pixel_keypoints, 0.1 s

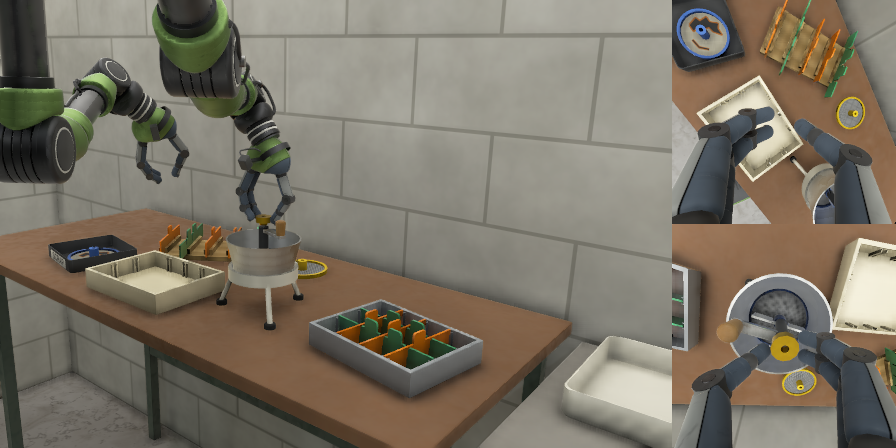R -142 -19 1243, -10 95 28, -90 -21 38, 30, tips 0 -24 145, 12 24 146, -12 23 146. L -375 -113 1381, 5 80 59, 95 -22 21, 22, tips 0 20 145, 12 -19 147, -12 -19 147. Base. Camera 497, 3 -97 -25

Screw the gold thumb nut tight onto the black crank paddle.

R435393502443485506414479492t500496500i500502500m500504500 L318349500341418500319425499t500500500i500500500m500499500 B500500500
